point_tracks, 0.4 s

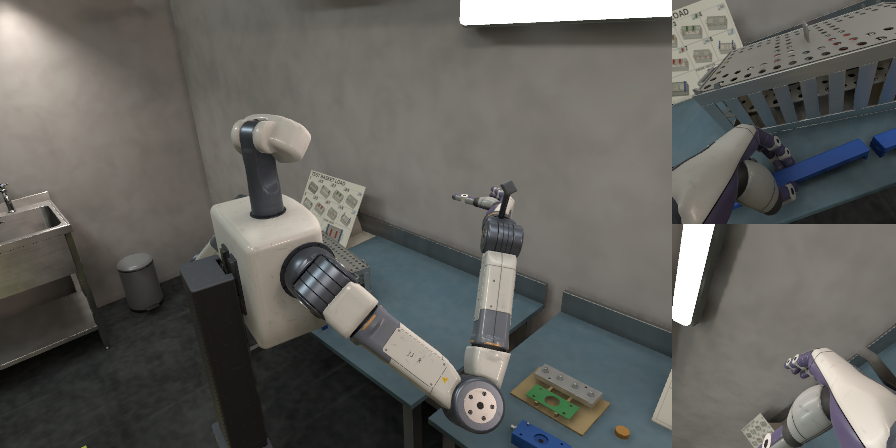R 341 -71 1164, -45 -38 81, 89 -13 43, 96, tips 15 -12 123, 21 106 124, 4 106 125, -13 107 122, -28 104 102. L -270 242 1929, 31 94 15, -72 34 -61, 17, tips 15 -31 124, 24 -62 126, 7 -64 125, -10 -40 62, -21 -40 56. Base. Camera 1013, -9 -91 -41
0: (512.4, 211.7, 1.067)
1: (456.8, 196.3, 1.139)
2: (493.6, 191.2, 1.188)
3: (0.015, -0.012, 0.123)
4: (0.021, 0.106, 0.124)
5: (0.004, 0.106, 0.125)
6: (-0.013, 0.107, 0.122)
7: (-0.028, 0.104, 0.102)
10: (258.0, 255.4, 1.911)
11: (264.2, 285.1, 1.918)
12: (271.7, 281.3, 1.941)
13: (0.015, -0.031, 0.124)
14: (0.024, -0.062, 0.126)
15: (0.007, -0.064, 0.125)
16: (-0.010, -0.040, 0.062)
17: (-0.021, -0.040, 0.056)
base: (0.000, 0.000, 0.000)

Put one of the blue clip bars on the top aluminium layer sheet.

0: (512.5, 211.7, 1.066)
1: (456.8, 196.3, 1.139)
2: (493.6, 191.2, 1.188)
10: (257.0, 251.5, 1.903)
11: (265.2, 280.4, 1.915)
12: (269.6, 278.1, 1.929)
13: (0.017, -0.043, 0.121)
14: (0.023, -0.055, 0.123)
15: (0.006, -0.058, 0.123)
16: (-0.010, -0.041, 0.058)
17: (-0.021, -0.041, 0.052)
